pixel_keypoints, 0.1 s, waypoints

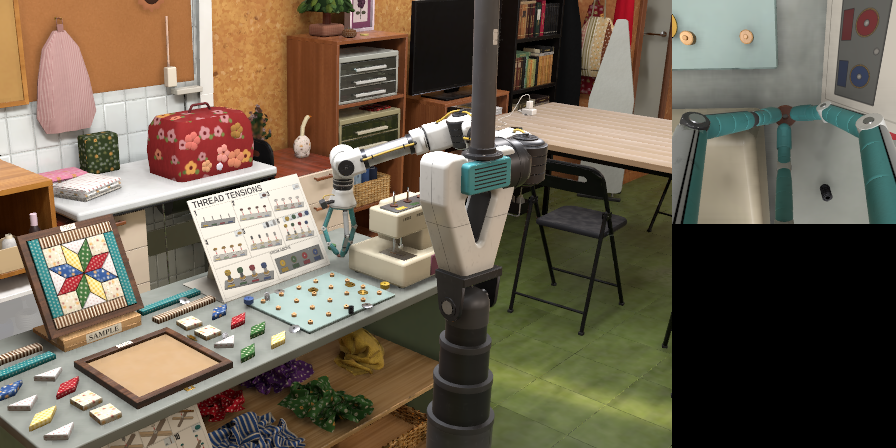R 16 85 2553, -2 95 32, -26 -31 91, 10, tips 0 -10 199, 11 8 200, -10 6 200. Base. Camera 1717, 1 -95 -32

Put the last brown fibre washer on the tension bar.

R501464499502522501500519498t500511496i486491494m516491494 B500500500
